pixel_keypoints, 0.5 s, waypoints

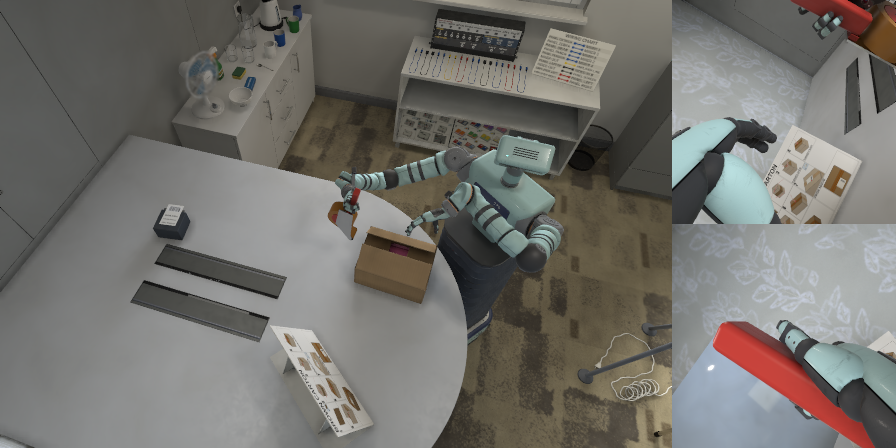R 99 -58 1611, 72 38 -59, -69 52 -50, 0, tips 56 80 66, 18 40 70, 4 38 63. L 303 31 1571, -27 78 56, 90 0 44, 81, tips 13 22 97, 18 -100 97, 4 -101 99. Base. Camera 2758, -2 -57 -82

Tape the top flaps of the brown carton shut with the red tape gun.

R499464516525479517521483517t499500501i500499495m500500496 L601491515594515530575525529t500501500i500500501m500501500 B500501499
